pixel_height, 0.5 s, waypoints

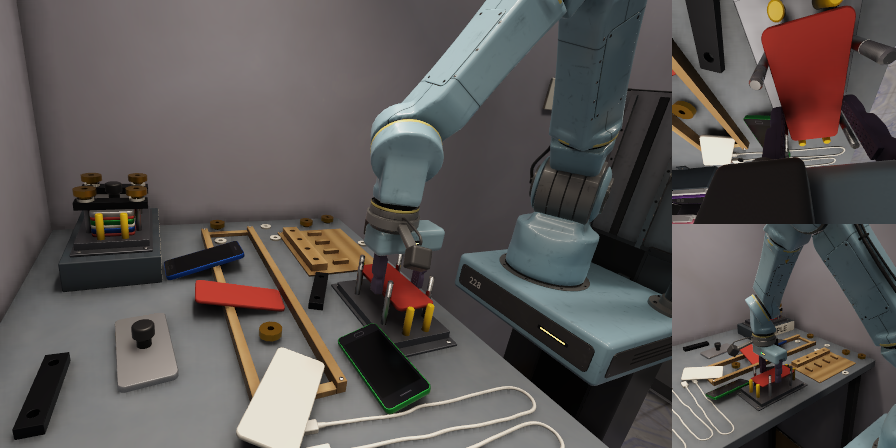R 92 258 481, -1 100 1, 91 0 41, 57. Camera 318, 4 34 94, 99 -11 0

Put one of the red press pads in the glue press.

R376302028500500499491
